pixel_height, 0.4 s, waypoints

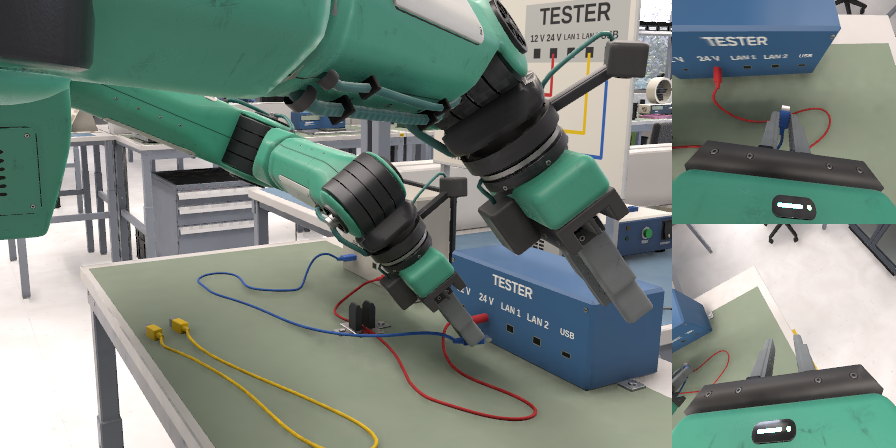R 204 162 518, 60 79 8, 13 1 -99, 28. L 152 301 820, 59 79 14, 22 1 -98, 15. Base. Camera 368, 0 21 98, 100 0 0

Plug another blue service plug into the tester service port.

R616293206 L521342058500473499485 B500500500
